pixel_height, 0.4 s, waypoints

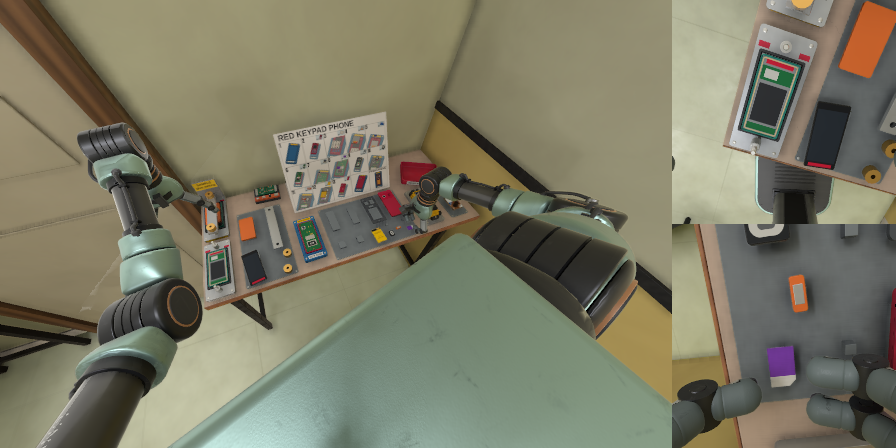R 290 706 483, -1 100 3, -30 -3 95, 23, tips 0 -20 129, 12 20 131, -12 19 131. L -401 490 346, 0 100 0, 82 0 57, 126, tips 0 75 145, 12 -74 147, -12 -74 147. Base. Head -35 55. Camera 735, 0 82 57, 100 0 0

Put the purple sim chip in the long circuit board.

R411224029500550500506t500497500i500503500m500503500 L185220245500500500500 B500500500 E501500
